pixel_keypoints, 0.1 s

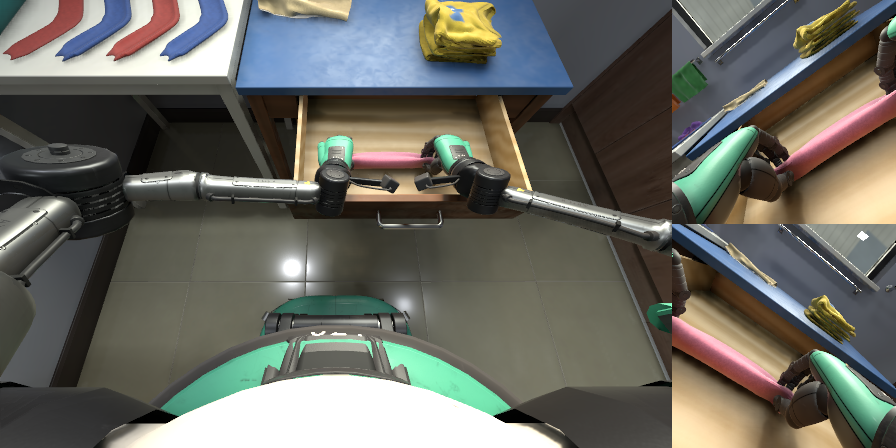R 228 -155 604, -7 3 100, 0 -100 3, 9, tips 16 39 123, 21 63 126, 4 63 125, -13 59 122, -28 59 110. L 23 -153 603, 7 2 100, -1 100 -2, 10, tips 15 -40 123, 22 -64 126, 4 -65 126, -13 -62 122, -28 -63 110. Base. Head 0 56. Camera 1176, 0 -35 -94

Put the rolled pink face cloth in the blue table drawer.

R616381500589427497589391502t498478502i500513499m500513500r501515499l500514500 L506383500508429497508392502t500523501i499488500m500489500r501489499l500486499 B500500500 E500499
